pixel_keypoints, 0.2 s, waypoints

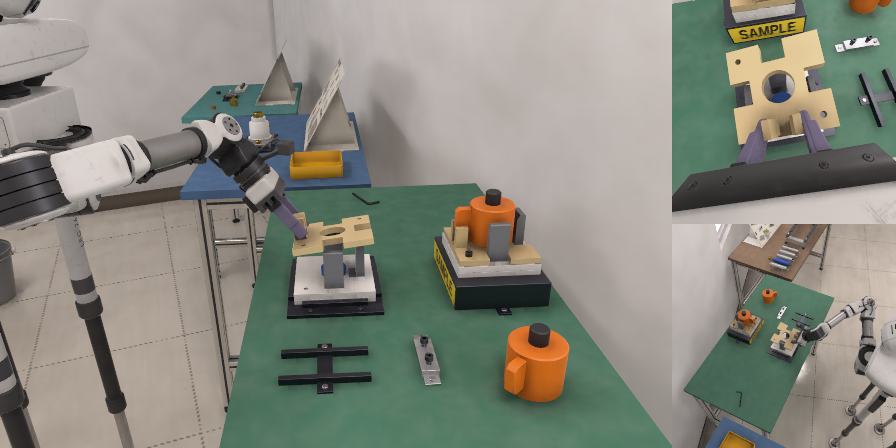R -67 6 1050, 64 73 23, 2 29 -96, 44. Base. Camera 559, -4 -91 -41

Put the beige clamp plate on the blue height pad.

R420433500463498496461511505 B500500500
